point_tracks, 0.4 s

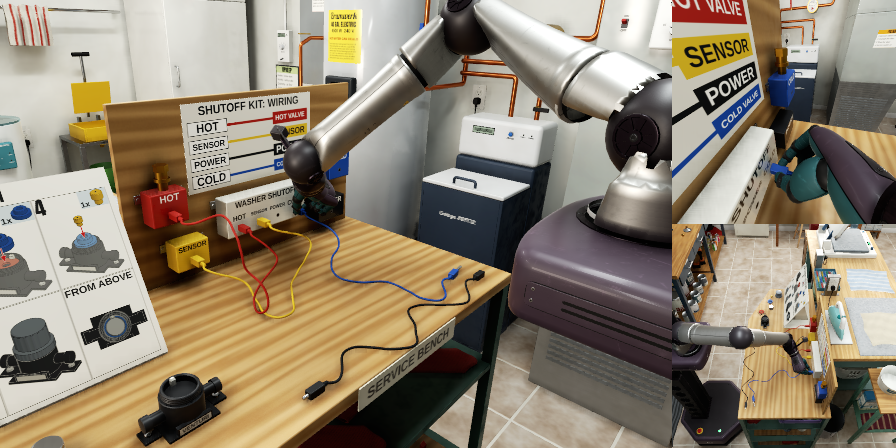R -80 -34 1073, -46 56 69, 69 -26 67, 0, tips 13 38 123, 16 60 125, 7 45 62, -10 43 56, -22 42 51. Base. Camera 467, 2 -93 -37
0: (323.1, 173.6, 0.991)
1: (295.6, 208.6, 1.067)
2: (302.3, 206.5, 1.080)
3: (0.013, 0.038, 0.123)
4: (0.016, 0.060, 0.125)
5: (0.007, 0.045, 0.062)
6: (-0.010, 0.043, 0.056)
7: (-0.022, 0.042, 0.051)
base: (0.000, 0.000, 0.000)

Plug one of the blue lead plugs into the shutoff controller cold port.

0: (324.9, 174.0, 0.989)
1: (296.0, 209.1, 1.064)
2: (304.2, 206.5, 1.080)
3: (0.013, 0.034, 0.123)
4: (0.015, 0.064, 0.125)
6: (-0.011, 0.043, 0.056)
base: (0.000, 0.000, 0.001)
